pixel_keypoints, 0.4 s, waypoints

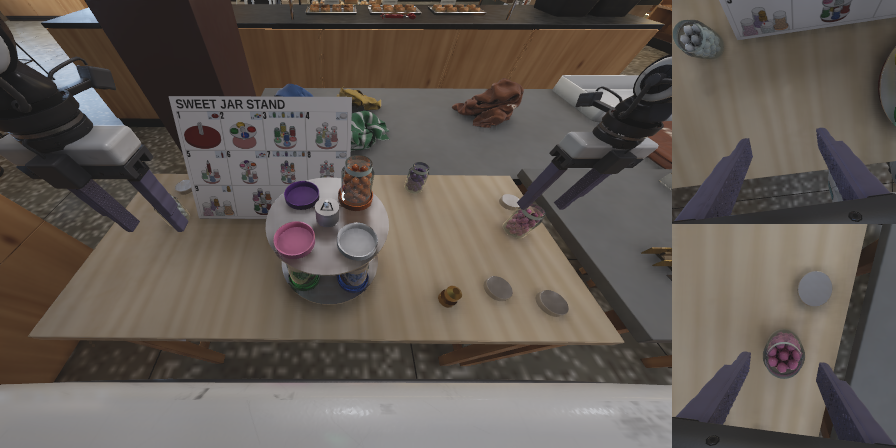R 483 -49 522, 0 61 80, 100 0 0, 78. L -315 -2 388, 0 60 80, 100 0 0, 76. Base. Head 0 53. Camera 497, 0 -60 -80

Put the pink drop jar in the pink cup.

R722442622666493601704493601 L260413500 B500500500
